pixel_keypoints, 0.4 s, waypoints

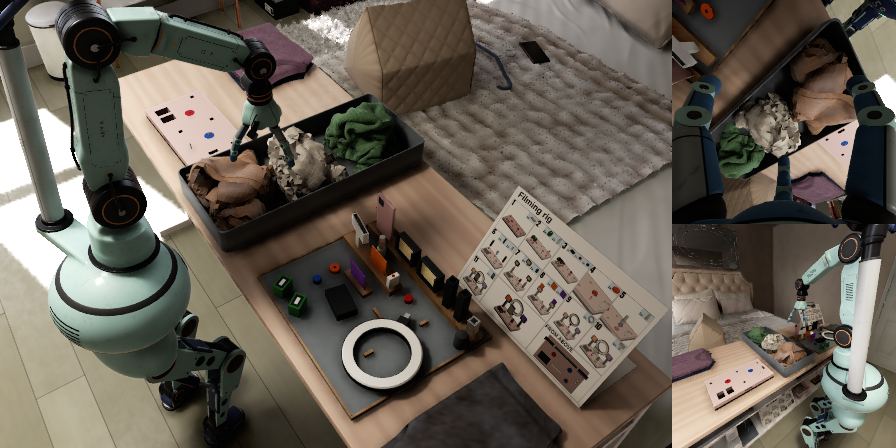R -174 -187 1545, 1 67 74, -78 -45 42, 142, tips 0 -82 147, 71 41 147, -71 41 147. Base. Camera 2098, -1 -67 -74

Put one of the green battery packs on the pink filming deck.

R425327500454406500406367500 B501487500
